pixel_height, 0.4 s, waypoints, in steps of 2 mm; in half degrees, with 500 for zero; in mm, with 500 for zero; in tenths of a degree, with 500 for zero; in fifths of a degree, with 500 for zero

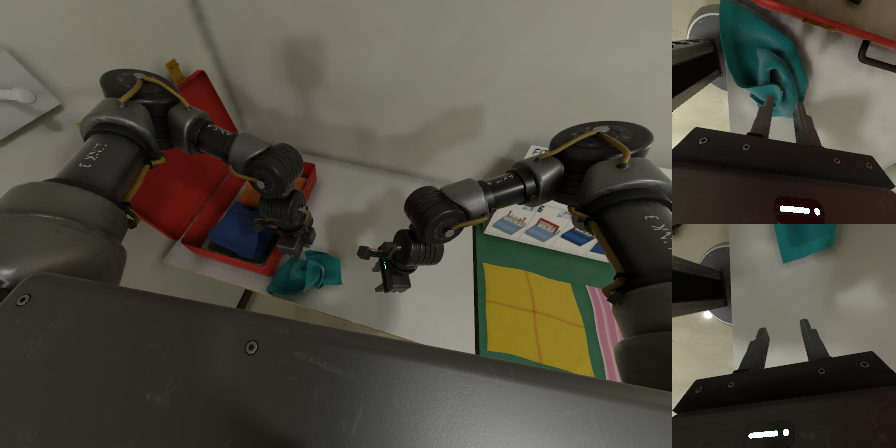R 116 603 200, -20 98 2, -6 -4 100, 44. L -89 581 274, 9 100 -3, 27 0 96, 28. Base. Head 10 58. Camera 1499, 0 85 53, 100 0 0

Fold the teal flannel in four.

R378278448 L308258440500500499499 B500500500
